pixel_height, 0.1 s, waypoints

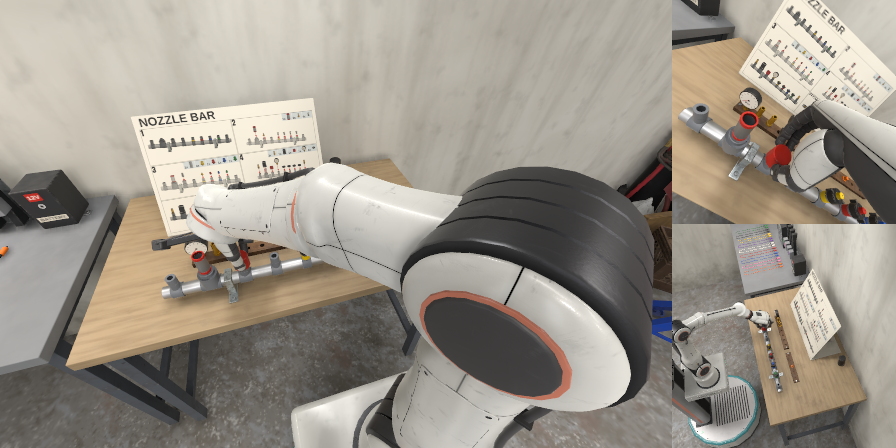R -248 556 453, -1 100 0, -30 0 95, 32, tips 20 39 177, 34 93 178, 9 92 178, -14 61 80, -31 59 72. Base. Camera 680, 0 70 72, 100 0 0

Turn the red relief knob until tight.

R238255124501572499485t504521495i499493498m500491497r500500500l501500501 B501499500
